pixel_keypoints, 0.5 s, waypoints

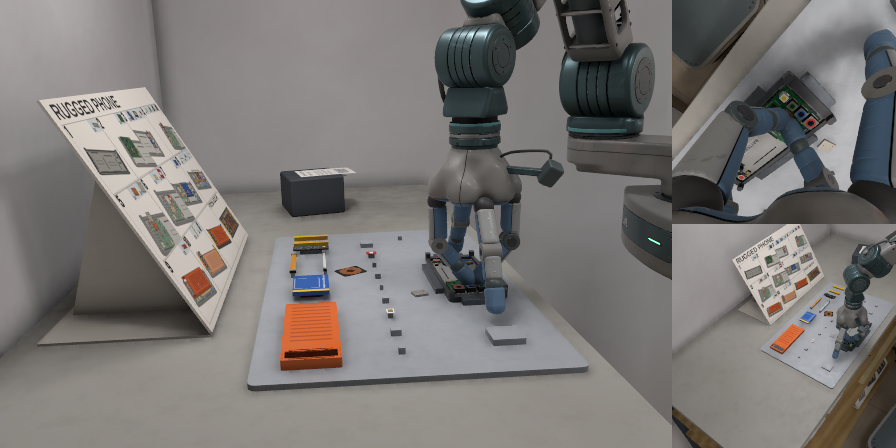R 172 61 789, 5 97 24, -100 5 -2, 0, tips 0 -6 156, 101 0 154, 0 7 156, -110 0 149. Camera 286, -4 -97 -24

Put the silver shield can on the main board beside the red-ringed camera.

R636414496647556496624558496t500491501i523500483m500508501r488500490
